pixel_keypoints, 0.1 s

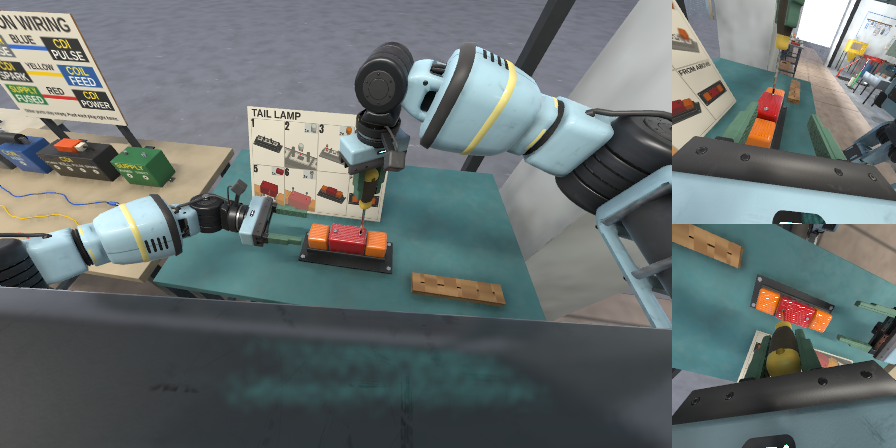R 64 -70 492, -2 62 79, -91 32 -27, 32. L -86 6 566, 99 15 8, -7 79 -61, 70. Base. Head 4 52. Camera 597, 0 -62 -79

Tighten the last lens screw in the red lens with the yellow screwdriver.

R538372507540446501521453511 L411491500
